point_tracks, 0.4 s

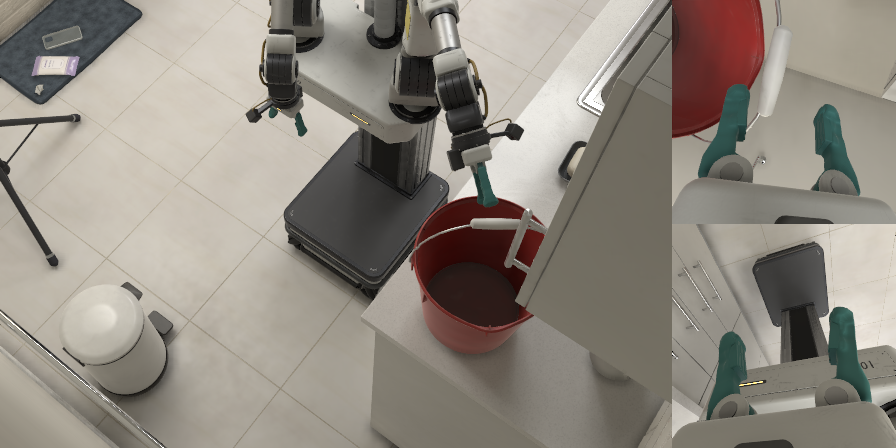R -112 -239 1855, 2 46 89, -80 -53 30, 72. L 265 -47 1403, 28 96 8, -3 10 -100, 56. Camera 2564, -2 -46 -89
0: (282.5, 88.9, 1.749)
1: (302.2, 130.2, 1.841)
2: (271.5, 110.9, 1.869)
10: (467.2, 130.5, 1.393)
11: (489.1, 197.7, 1.365)
12: (482.1, 194.9, 1.441)

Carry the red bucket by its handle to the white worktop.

0: (282.5, 88.9, 1.748)
1: (302.3, 130.3, 1.841)
2: (271.5, 111.0, 1.868)
10: (465.1, 108.2, 1.368)
11: (487.4, 176.3, 1.341)
12: (480.3, 174.5, 1.416)
